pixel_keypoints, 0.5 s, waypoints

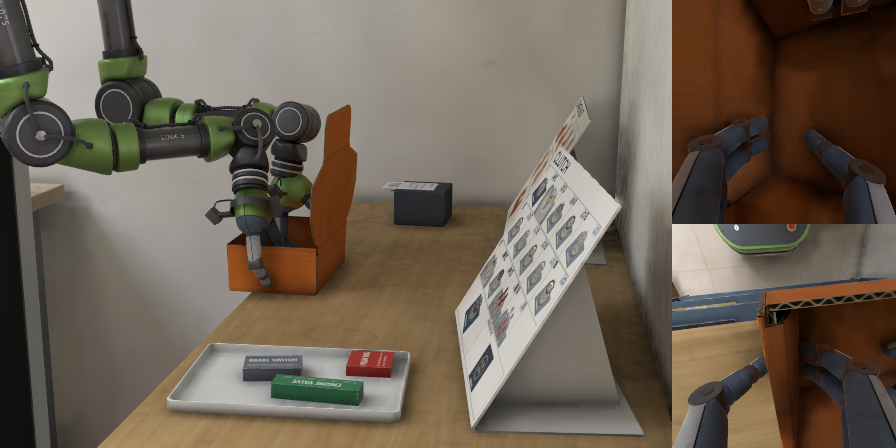R -111 85 1641, 21 93 31, 20 -35 92, 25, tips 0 -20 143, 12 22 146, -12 22 145. L -37 47 1770, 41 90 -16, -82 44 36, 37, tips 0 30 146, 12 -25 147, -12 -23 146. Base. Camera 1367, -1 -97 -23

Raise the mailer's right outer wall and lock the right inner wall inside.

R411477493429580502432569492t500512496i500487497m500490498 L449461503460560504491536502t500508501m500497500 B500500500
